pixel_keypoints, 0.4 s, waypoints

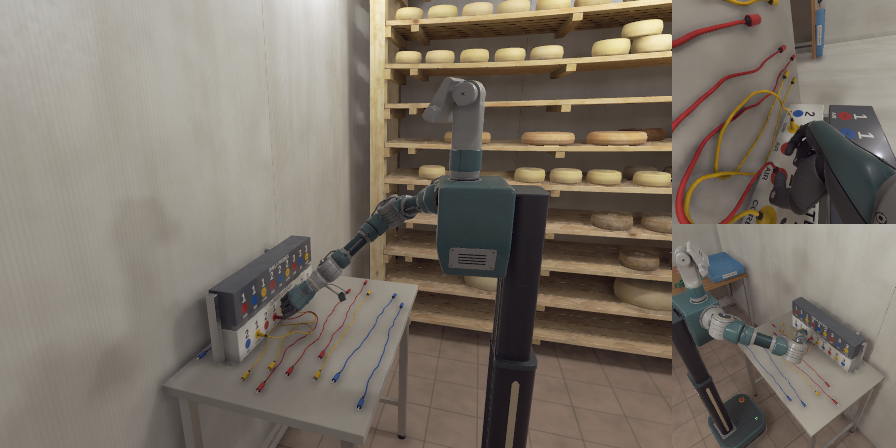R -176 323 1396, -63 63 45, -38 25 -89, 15, tips 17 25 108, 17 67 108, 6 44 71, -10 41 63, -22 40 58. Base. Camera 733, -2 -96 -27

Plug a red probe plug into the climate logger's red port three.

R483601492468623501463628510t500501499i500500500m500500502r500499502l500499502 B500500500
